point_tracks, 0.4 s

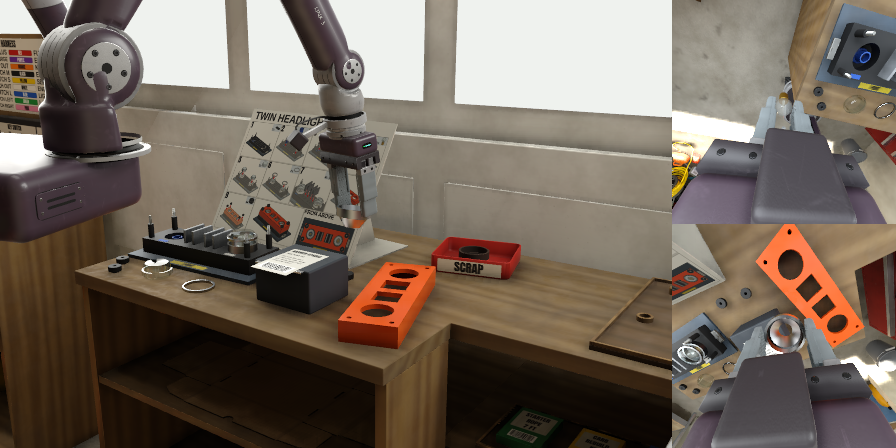R 33 -32 1229, 13 93 34, 62 20 -76, 57. L -498 -99 1503, 2 96 28, 85 13 -52, 24. Base. Camera 470, -1 -96 -27
0: (345.7, 133.5, 1.187)
1: (340.2, 199.6, 1.258)
2: (369.5, 207.7, 1.199)
10: (83.6, 115.4, 1.470)
11: (97.9, 175.4, 1.492)
12: (83.3, 173.3, 1.515)
base: (0.000, 0.000, 0.000)

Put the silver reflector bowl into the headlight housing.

0: (347.6, 134.3, 1.185)
1: (343.7, 200.9, 1.252)
2: (369.3, 208.1, 1.201)
10: (84.7, 114.9, 1.467)
11: (98.5, 174.9, 1.490)
12: (84.6, 172.9, 1.511)
base: (0.005, 0.017, -0.006)
